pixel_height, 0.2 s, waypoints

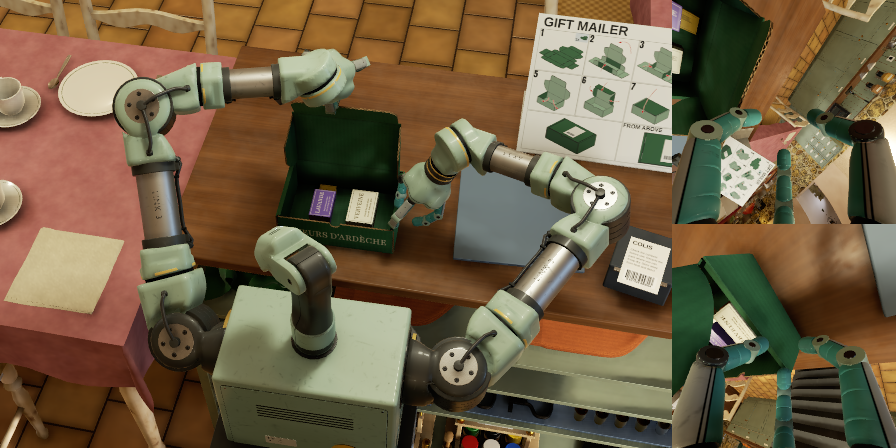R 99 1469 1163, -38 92 7, 29 19 -94, 40, tips 0 -28 147, 24 14 146, -25 14 146. L -27 1221 1300, 13 67 73, -79 -38 48, 59, tips 0 38 146, 32 -19 146, -32 -19 147. Base. Camera 1555, -2 79 61, 100 3 0

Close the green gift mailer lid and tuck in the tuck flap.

R403217077500500498506t500500501i500500500m496510502 L336081324500500500501t500500500i501500500m500500500 B500500500
